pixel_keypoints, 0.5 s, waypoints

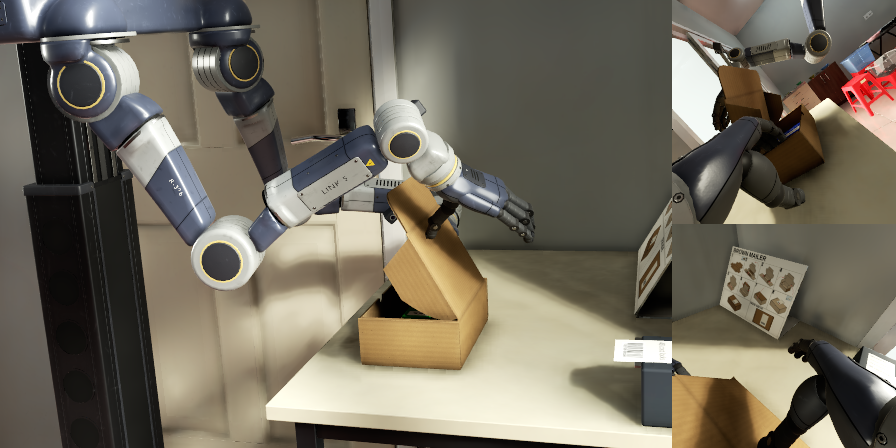R 211 11 1352, 6 74 67, 100 -7 -2, 96, tips 14 -22 117, 21 117 117, 4 118 119, -12 118 115, -28 115 94. L 157 98 1574, -7 91 -40, 24 41 88, 73, tips 15 -3 125, 21 -91 125, 4 -91 125, -12 -91 122, -27 -91 108. Base. Camera 498, -7 -97 -21

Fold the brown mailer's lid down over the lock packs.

R611436577578544557651541543t501498499i500500500m500500500r500500500l500500500 L591503501591609501585587506t500500500i499515501m501511500r500500500l499499500 B500500500
